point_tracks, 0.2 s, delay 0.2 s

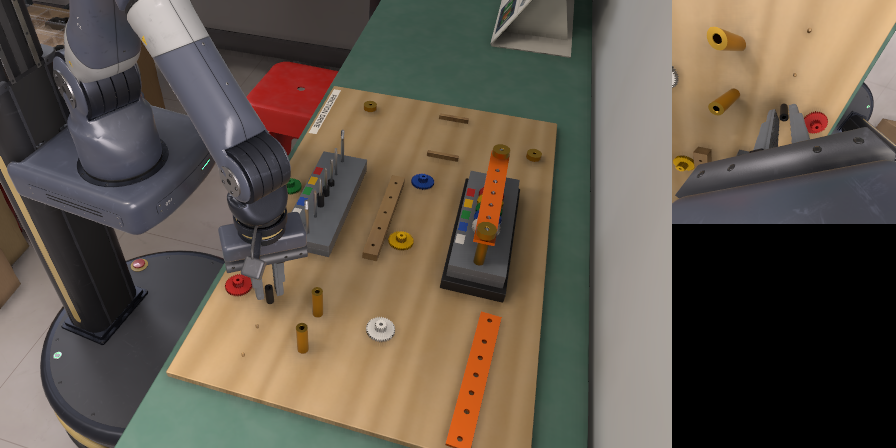R -98 93 875, 0 72 70, -96 19 -20, 18. Base. Camera 1521, 0 -72 -70
0: (260.9, 228.2, 0.791)
1: (280.5, 283.9, 0.878)
2: (255.1, 289.4, 0.871)
base: (0.000, 0.000, 0.000)

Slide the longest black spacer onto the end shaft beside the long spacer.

0: (260.6, 224.7, 0.786)
1: (274.5, 282.4, 0.872)
2: (261.0, 285.3, 0.868)
